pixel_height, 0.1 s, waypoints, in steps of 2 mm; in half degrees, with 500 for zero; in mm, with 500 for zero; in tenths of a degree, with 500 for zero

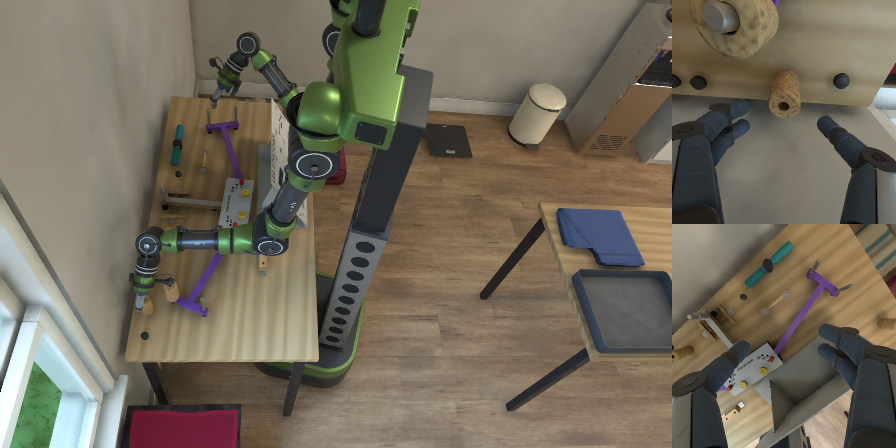R -210 1283 1409, -22 96 16, 52 -2 85, 71, tips 0 -45 146, 12 44 147, -12 43 147. L -385 1533 755, -21 98 4, 1 4 -100, 71, tips 0 45 146, 12 -43 147, -12 -44 147. Base. Camera 2446, 12 81 58, 99 -15 0

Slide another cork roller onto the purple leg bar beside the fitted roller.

R222097581500500500501t500500500i500501500m500500500 L141296452500500500495t500496500i500504500m500504500 B500500500
